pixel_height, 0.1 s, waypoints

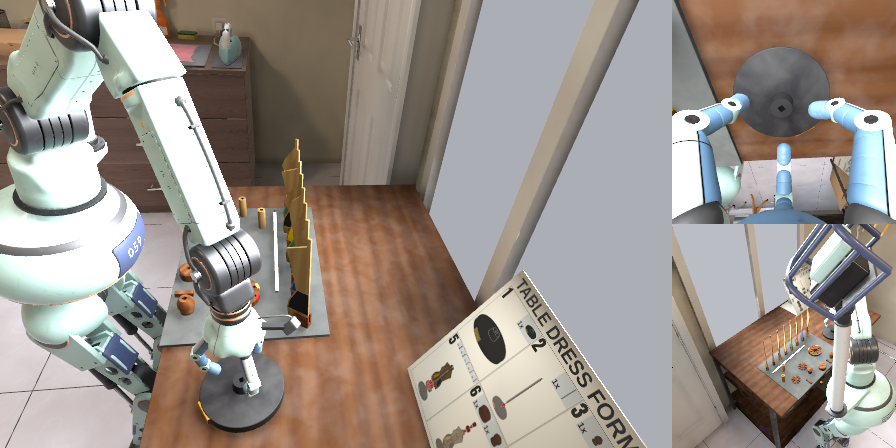R -124 640 412, 0 100 -1, -45 0 -90, 69, tips 0 -51 147, 33 19 141, -33 19 140. Base. Camera 717, 4 61 79, 100 -7 0

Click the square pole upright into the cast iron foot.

R240365077501498500474t500515491i488493491m513493493 B498493501
